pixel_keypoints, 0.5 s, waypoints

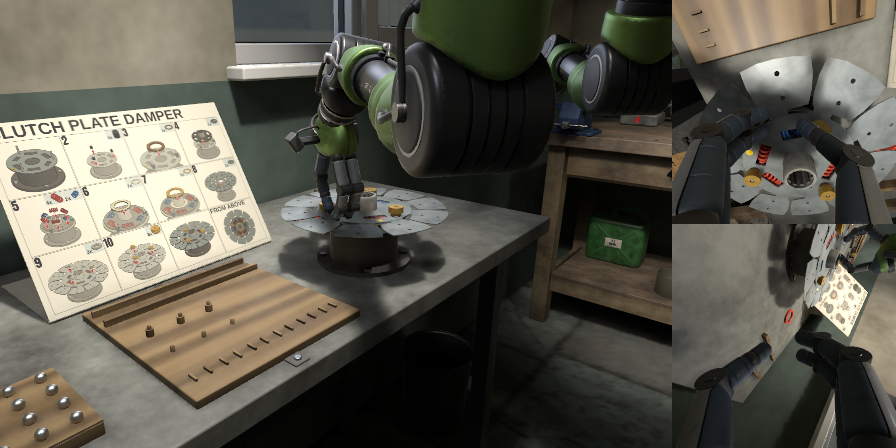R 302 -173 1094, -83 56 0, -40 -60 -69, 26, tips 0 -23 146, 12 21 147, -12 21 147. L -2 -28 839, 1 95 32, -49 -27 83, 29, tips 0 23 145, 12 -24 146, -12 -23 146. Base. Camera 347, -1 -95 -32

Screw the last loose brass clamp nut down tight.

R684330498639389498635366498t500500500i500500500m500499499 L487359550478458551500470544t500515502i500500500m500499500 B501502501
